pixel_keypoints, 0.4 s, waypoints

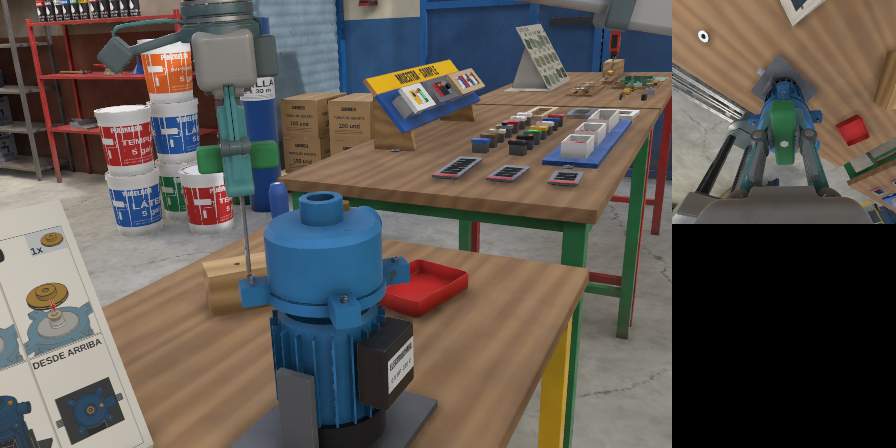R -94 -46 606, 7 94 33, -22 -31 93, 20. Base. Camera 451, -5 -95 -31

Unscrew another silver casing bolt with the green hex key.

R386248506399445511406433498 B500500500
